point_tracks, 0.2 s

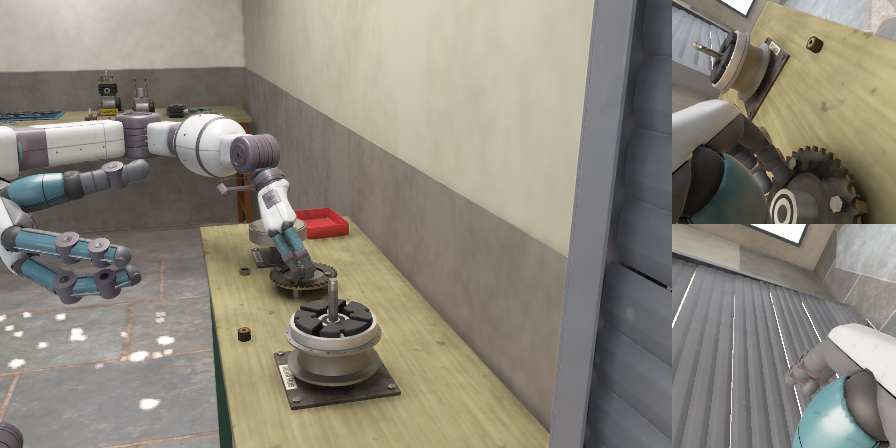R -209 -10 657, 99 -13 3, 11 66 -75, 119, tips 21 -14 152, 30 130 154, 6 130 155. L -75 78 1377, 44 83 33, -17 -29 94, 61, tips 21 -17 153, 30 -99 155, 5 -99 154. Base. Camera 541, -1 -96 -30
0: (2.4, 228.4, 0.653)
1: (132.5, 171.1, 0.708)
2: (114.1, 261.9, 0.605)
3: (0.021, -0.014, 0.152)
4: (0.030, 0.130, 0.154)
5: (0.006, 0.130, 0.155)
10: (271.8, 212.2, 1.337)
11: (296.5, 254.2, 1.416)
12: (301.2, 267.5, 1.339)
13: (0.021, -0.017, 0.153)
14: (0.030, -0.099, 0.155)
15: (0.005, -0.099, 0.154)
base: (0.000, 0.000, 0.000)

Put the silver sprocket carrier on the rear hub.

0: (2.3, 228.3, 0.653)
1: (132.4, 171.0, 0.708)
2: (114.0, 261.7, 0.605)
10: (272.0, 216.3, 1.340)
11: (296.7, 257.9, 1.419)
12: (301.4, 271.4, 1.342)
14: (0.030, -0.099, 0.154)
